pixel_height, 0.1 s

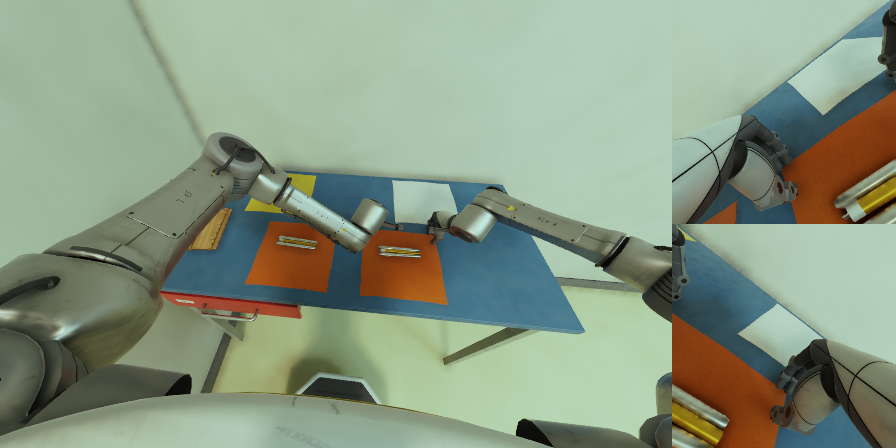R 339 638 472, 0 100 2, 12 -2 99, 23, tips 15 31 134, 25 70 135, 6 71 135, -11 71 131. L 116 636 496, 0 100 2, -11 2 -99, 24, tips 15 -30 134, 24 -71 135, 7 -71 135, -11 -72 131. Base. Head 6 50. Camera 794, 0 77 64, 100 0 0

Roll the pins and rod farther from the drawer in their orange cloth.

R430236151500500500501t500499500i500500500m500500500r500500500 L367231152500500500499t500500499i500500500m499500500r500500500 B500500500 E500500
